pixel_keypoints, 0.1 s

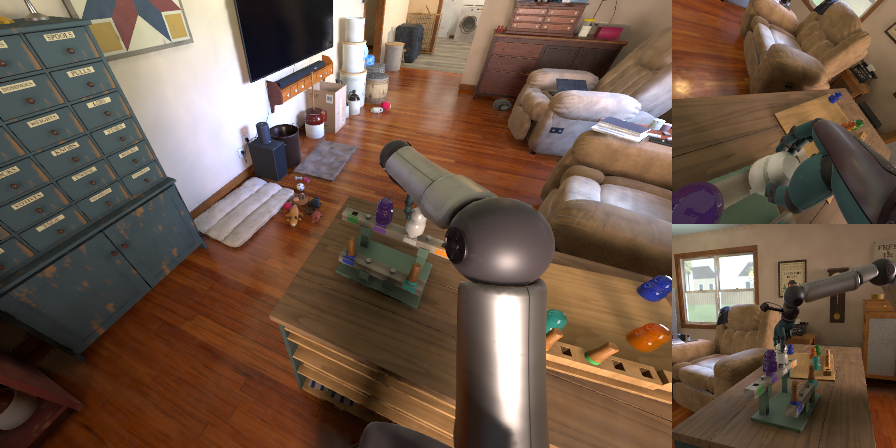R 240 -28 766, -2 71 70, 97 -15 17, 40, tips 17 19 125, 25 73 126, 6 75 126, -10 43 56, -22 41 51. Base. Camera 735, 0 -72 -69

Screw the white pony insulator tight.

R591433499568483507592486490t500498500i500503500m501503500r500500500l500500500 B500500500
